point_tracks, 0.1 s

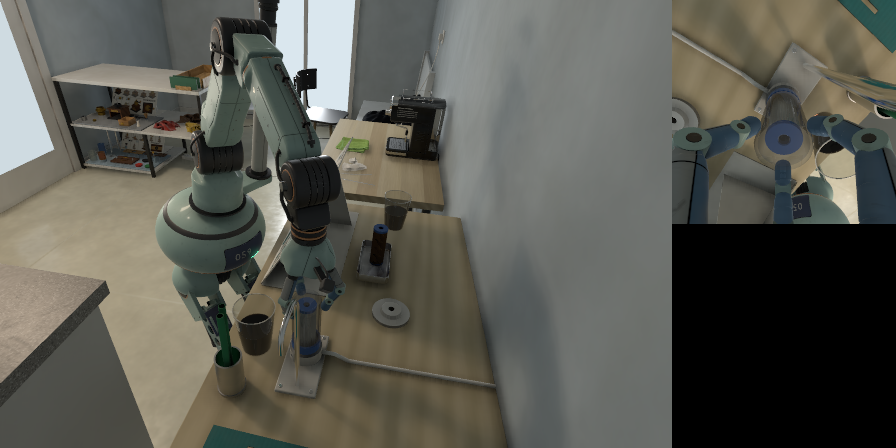R -55 146 722, -6 84 54, -99 -12 8, 53, tips 0 -34 146, 29 17 146, -31 17 146. Base. Camera 1523, 5 -84 -54
0: (307.3, 249.5, 0.658)
1: (325.0, 303.4, 0.719)
2: (286.9, 298.1, 0.725)
3: (0.000, -0.034, 0.146)
4: (0.029, 0.017, 0.146)
5: (-0.031, 0.017, 0.146)
base: (0.000, 0.000, 0.000)

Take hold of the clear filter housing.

0: (307.3, 249.5, 0.658)
1: (326.7, 303.6, 0.719)
2: (285.3, 297.9, 0.725)
3: (0.000, -0.038, 0.146)
4: (0.032, 0.019, 0.146)
5: (-0.034, 0.019, 0.146)
